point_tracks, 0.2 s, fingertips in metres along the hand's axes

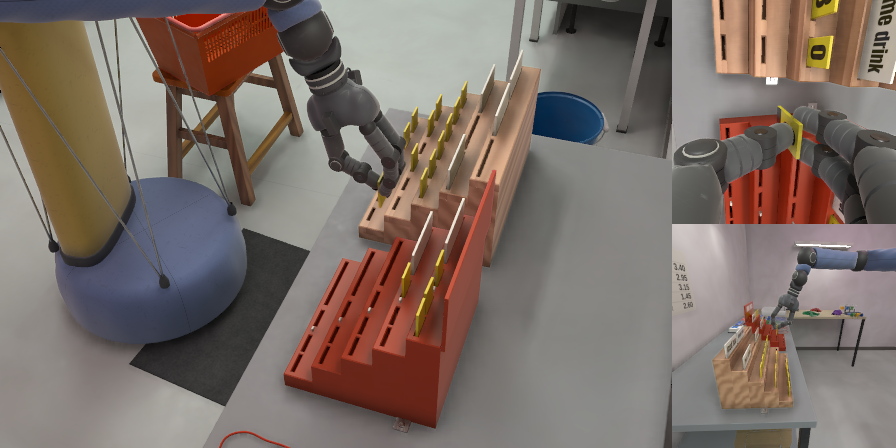R 62 -70 1342, 40 75 53, 85 -8 -53, 0, tips 0 -3 173, 15 17 180, -15 17 180. Base. Camera 1054, -4 -72 -69
0: (344.6, 115.6, 1.279)
1: (369.3, 178.8, 1.348)
2: (380.4, 177.4, 1.337)
3 thumb: (0.000, -0.003, 0.173)
4 index: (0.015, 0.017, 0.180)
5 middle: (-0.015, 0.017, 0.180)
base: (0.000, 0.000, 0.000)

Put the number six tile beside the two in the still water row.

0: (342.0, 131.0, 1.228)
1: (367.6, 196.0, 1.297)
2: (379.2, 194.7, 1.287)
3 thumb: (0.000, 0.004, 0.169)
4 index: (0.015, 0.006, 0.176)
5 middle: (-0.015, 0.006, 0.176)
